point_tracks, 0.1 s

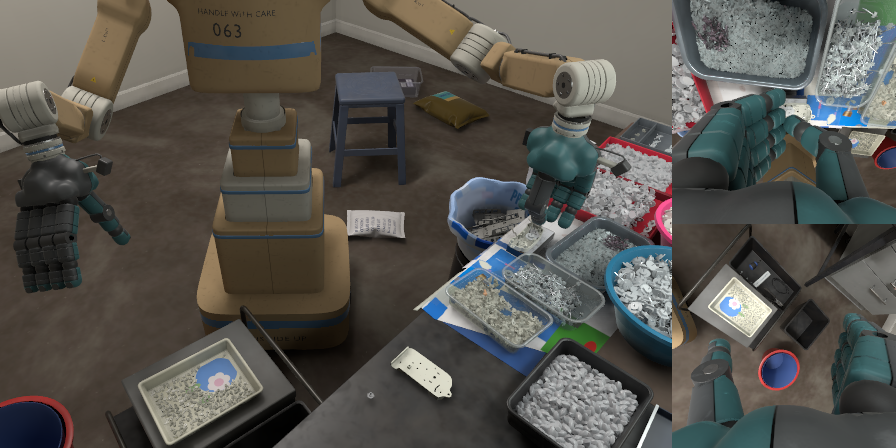R -447 53 948, 23 92 30, -24 36 -90, 156, tips 0 -96 181, 43 93 184, 14 93 184, -14 93 184, -43 93 184. L 409 -28 1038, 0 77 63, -69 46 -56, 0, tips 0 13 181, 43 -8 184, 14 -8 184, -14 -8 184, -43 -8 184. Camera 1457, 0 -78 -63
0: (60.6, 189.2, 0.912)
1: (116.7, 233.8, 1.028)
2: (50.8, 274.0, 0.869)
3: (0.000, -0.096, 0.181)
4: (0.043, 0.093, 0.184)
5: (0.014, 0.093, 0.184)
6: (-0.014, 0.093, 0.184)
7: (-0.043, 0.093, 0.184)
10: (559.2, 156.9, 0.962)
11: (540.6, 211.2, 1.032)
12: (545.3, 206.7, 1.043)
13: (0.000, 0.013, 0.181)
14: (0.043, -0.008, 0.184)
15: (0.014, -0.008, 0.184)
16: (-0.014, -0.008, 0.184)
17: (-0.043, -0.008, 0.184)

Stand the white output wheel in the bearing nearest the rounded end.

0: (60.6, 189.2, 0.912)
1: (116.8, 233.8, 1.028)
2: (50.9, 274.0, 0.869)
10: (558.0, 158.2, 0.960)
11: (539.4, 212.5, 1.031)
12: (544.2, 208.0, 1.042)
13: (0.000, 0.007, 0.179)
14: (0.043, -0.006, 0.183)
15: (0.014, -0.006, 0.183)
16: (-0.014, -0.006, 0.183)
17: (-0.043, -0.006, 0.183)
